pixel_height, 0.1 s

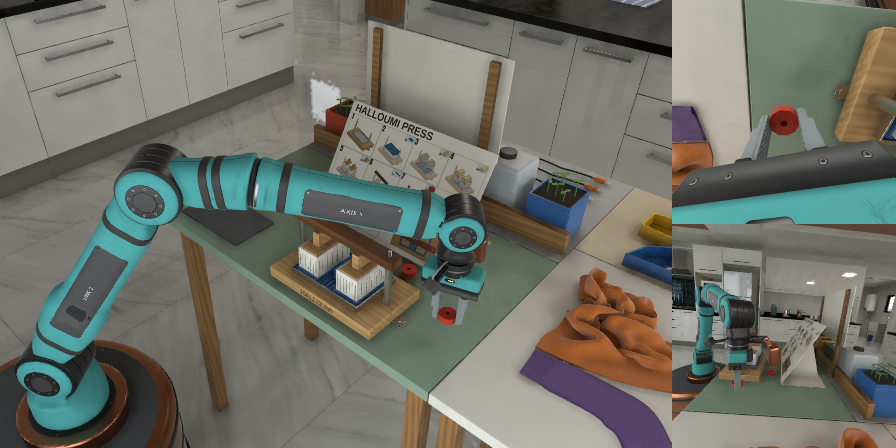R 222 849 870, 0 100 0, -90 0 43, 37. Camera 913, 0 59 81, 100 0 0

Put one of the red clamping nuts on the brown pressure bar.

R442284134500473500490
